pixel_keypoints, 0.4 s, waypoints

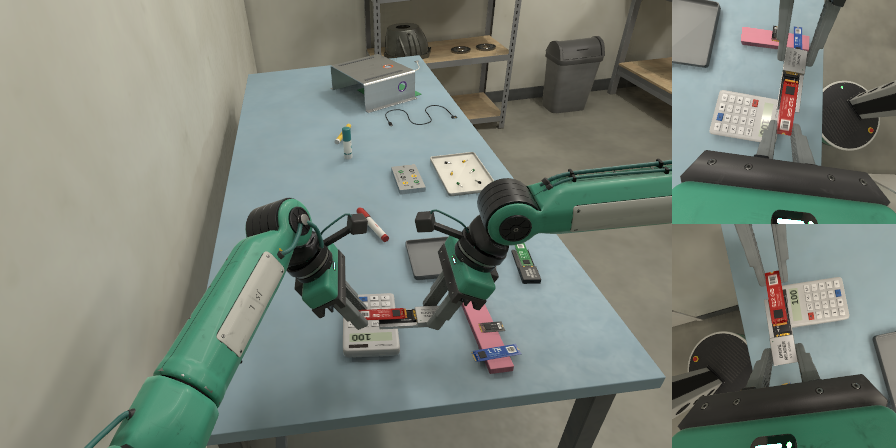R 156 139 749, -37 75 55, 0 -59 81, 34. L 37 145 755, 56 68 48, -1 58 -81, 21. Camera 682, -8 -80 -59

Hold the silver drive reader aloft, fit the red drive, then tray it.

R635549500597636519595621482 L483568505526644517525630494
